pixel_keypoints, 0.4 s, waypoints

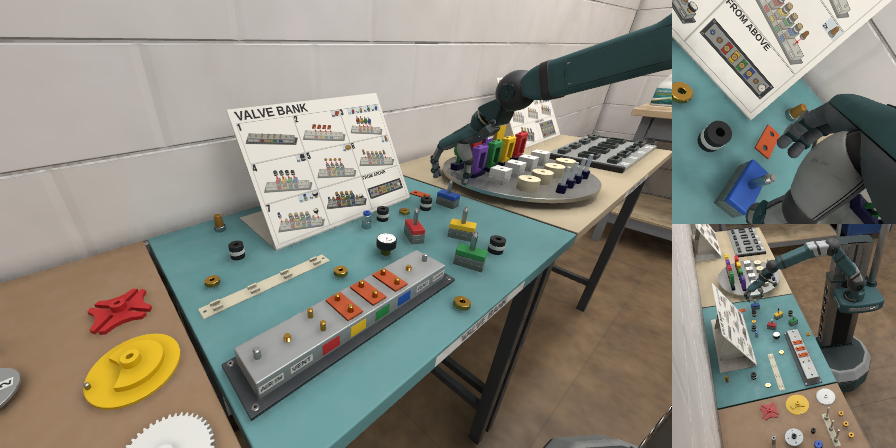R 292 -123 803, 8 85 52, -65 -34 67, 62, tips 15 8 124, 21 85 126, 4 85 126. Base. Camera 360, -2 -88 -47

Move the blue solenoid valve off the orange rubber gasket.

R615388533626462529596447533t500500500i500500500m500500500 B500500500
